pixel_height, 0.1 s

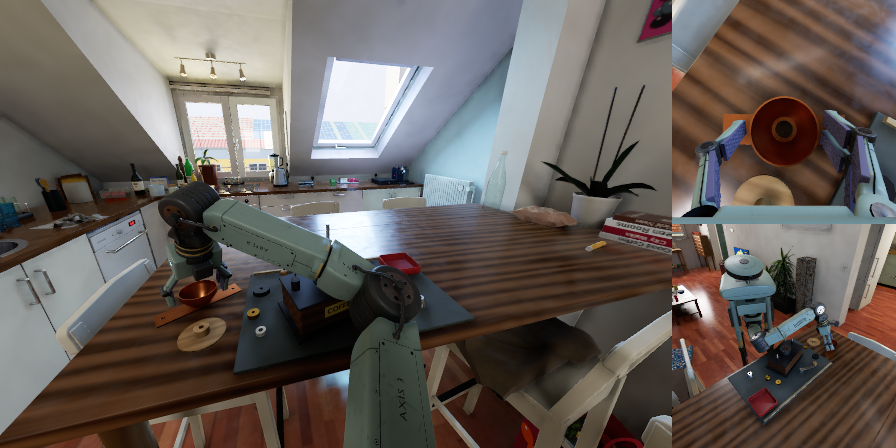R -321 316 443, -31 90 30, 70 0 72, 93. Base. Head 13 19. Camera 353, 0 32 95, 100 0 0

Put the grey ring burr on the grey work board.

R195280061 B500500500
